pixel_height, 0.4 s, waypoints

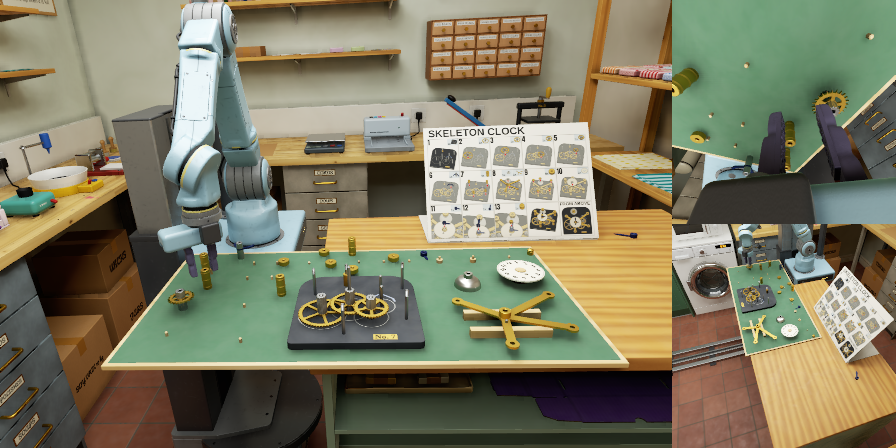R -255 375 742, 0 100 0, -83 0 -56, 28. Base. Camera 482, -2 38 93, 100 5 0

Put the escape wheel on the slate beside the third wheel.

R184274082500506501500 B500500500
